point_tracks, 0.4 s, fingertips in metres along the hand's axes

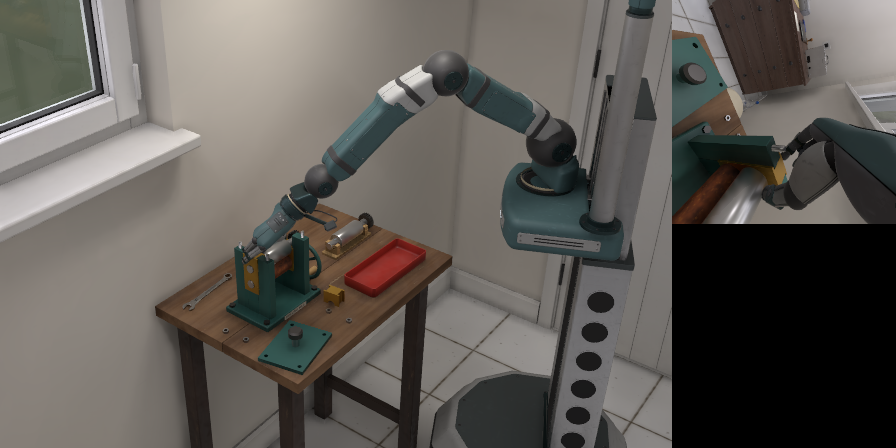R -186 70 1987, -46 51 72, -61 41 -68, 27, tips 15 18 125, 15 76 126, 6 44 74. Base. Camera 1266, 0 -85 -52
0: (275.2, 226.7, 1.900)
1: (260.6, 249.1, 2.003)
2: (246.7, 258.0, 1.971)
3 thumb: (0.015, 0.018, 0.125)
4 index: (0.015, 0.076, 0.126)
5 middle: (0.006, 0.044, 0.074)
base: (0.000, 0.000, 0.000)

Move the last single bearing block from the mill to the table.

0: (275.7, 226.9, 1.900)
1: (259.7, 249.9, 2.000)
2: (248.4, 257.2, 1.973)
3 thumb: (0.015, 0.024, 0.125)
4 index: (0.015, 0.070, 0.126)
